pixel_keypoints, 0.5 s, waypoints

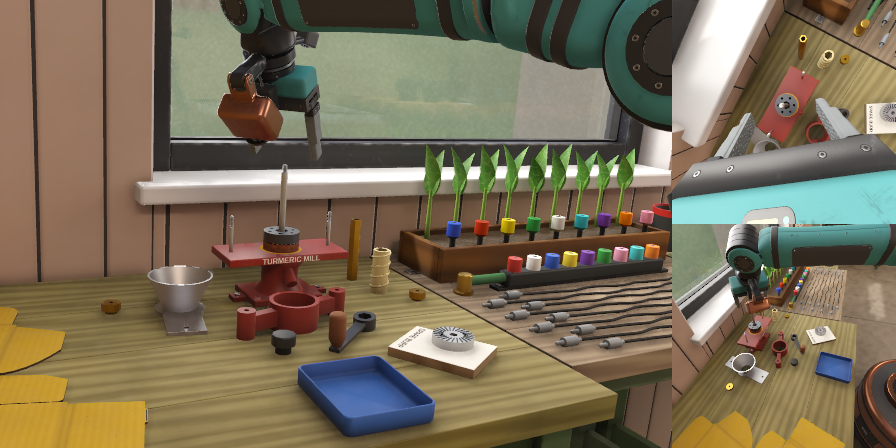R -74 -111 1066, 10 79 60, 93 14 -34, 85. Camera 372, 7 -97 -23

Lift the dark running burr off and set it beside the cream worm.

R430408536412500535474517534
